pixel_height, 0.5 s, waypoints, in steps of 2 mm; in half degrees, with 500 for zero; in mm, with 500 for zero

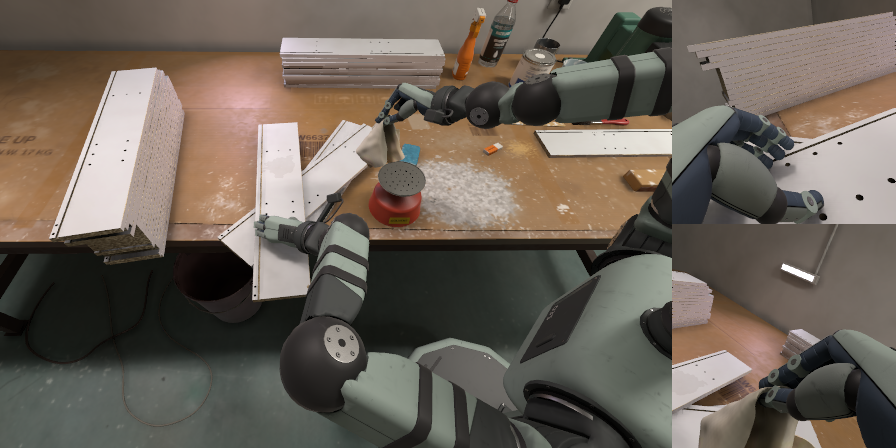R 102 395 543, -60 79 9, -32 -34 88, 0, tips 14 34 105, 21 42 105, 6 40 106, -9 36 47. L -124 583 425, -24 70 67, 96 25 9, 43, tips 13 -12 104, 18 -67 105, 3 -67 105, -11 -68 102. Camera 1428, 1 81 58, 100 -2 0

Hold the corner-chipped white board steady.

R414123519494504499500t502533482i493483491m497484489r500499500 L277221420499500501505t492505500i500500500m500501500r501500500
